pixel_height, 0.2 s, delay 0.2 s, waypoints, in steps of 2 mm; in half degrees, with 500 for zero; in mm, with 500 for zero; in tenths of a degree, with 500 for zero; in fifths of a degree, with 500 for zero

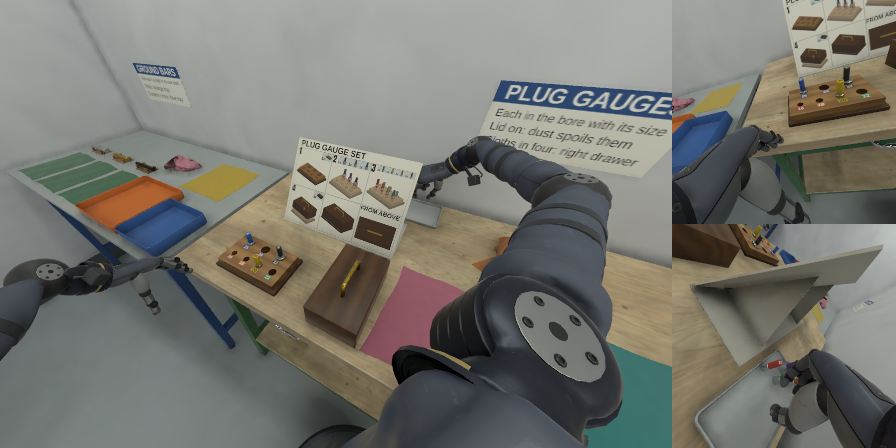R 310 454 669, 4 97 24, -98 0 17, 14, tips 15 26 124, 15 68 125, 7 43 74, -10 40 66, -21 39 60. L -424 510 325, 33 94 -3, -17 3 -98, 96, tips 15 12 123, 21 -106 124, 4 -106 125, -13 -107 122, -28 -104 102. Base. Head -41 41. Camera 1454, 0 66 75, 100 0 0

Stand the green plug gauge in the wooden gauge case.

R409191496500499500501t500500500i500500500m500500499r500500500l500500498 L171287472 B500500500
